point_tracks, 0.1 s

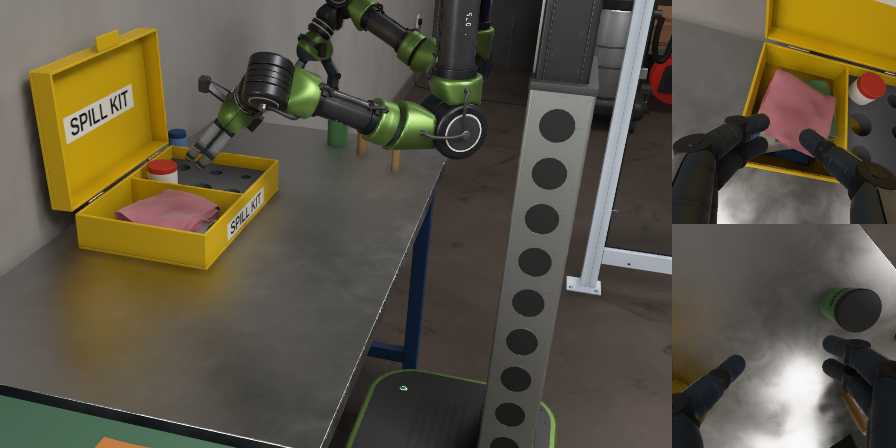R -56 -316 1971, -5 90 43, 86 -18 47, 69, tips 0 -44 145, 12 42 147, -12 42 147. L -241 -128 1440, -65 59 48, 16 -50 85, 26, tips 0 22 145, 12 -21 147, -12 -21 146. Base. Camera 713, 4 -90 -43
0: (313.7, 44.5, 1.920)
1: (295.8, 95.4, 1.950)
2: (327.6, 91.7, 1.992)
3: (0.000, -0.044, 0.145)
4: (0.012, 0.042, 0.147)
5: (-0.012, 0.042, 0.147)
10: (239.9, 107.0, 1.383)
11: (203.9, 145.9, 1.460)
12: (196.0, 157.1, 1.421)
13: (0.000, 0.022, 0.145)
14: (0.012, -0.021, 0.147)
15: (-0.012, -0.021, 0.146)
base: (0.000, 0.000, 0.000)

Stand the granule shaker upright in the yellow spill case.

0: (329.4, 44.4, 1.960)
1: (311.9, 94.3, 1.991)
2: (342.9, 90.4, 2.033)
4: (0.012, 0.043, 0.147)
10: (239.8, 107.0, 1.383)
11: (203.9, 146.0, 1.460)
12: (195.9, 157.2, 1.420)
13: (0.000, 0.023, 0.145)
